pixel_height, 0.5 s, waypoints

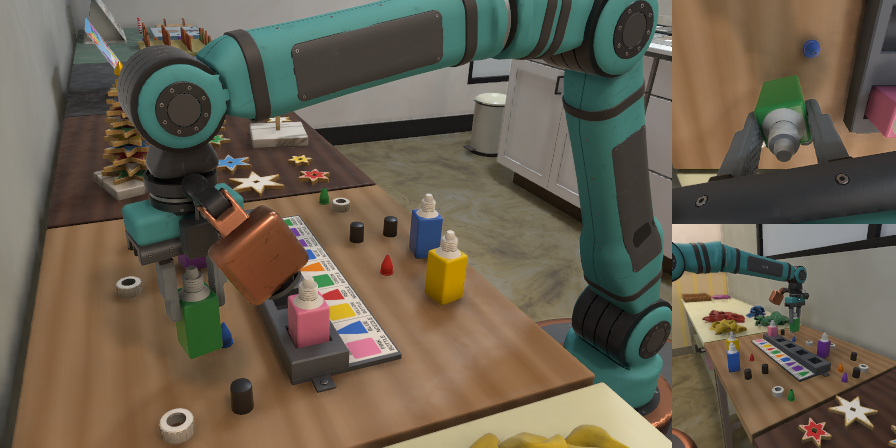R -148 355 523, 0 100 1, 83 -1 56, 39. Base. Camera 454, 1 44 90, 100 -2 0

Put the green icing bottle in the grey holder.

R260224115499522500496 B500500500
